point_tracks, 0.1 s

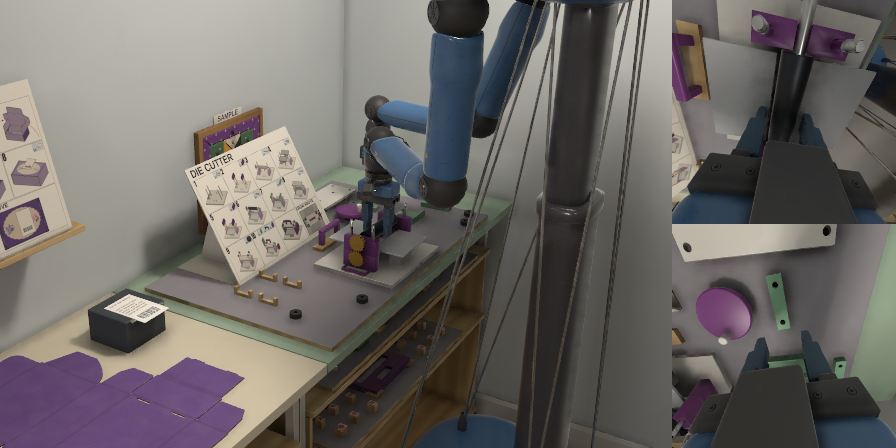R 113 -109 2568, -1 92 39, 43 -35 83, 46. L 103 9 2260, -1 92 39, 86 21 -47, 46. Base. Camera 1001, 1 -92 -39
0: (376.2, 144.0, 2.521)
1: (370.2, 188.2, 2.541)
2: (379.6, 180.8, 2.596)
10: (378.0, 181.3, 2.212)
11: (388.3, 229.3, 2.244)
12: (364.8, 223.6, 2.275)
base: (0.000, 0.000, 0.000)

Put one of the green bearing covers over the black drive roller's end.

0: (375.8, 147.9, 2.526)
1: (369.9, 192.0, 2.545)
2: (379.2, 184.5, 2.601)
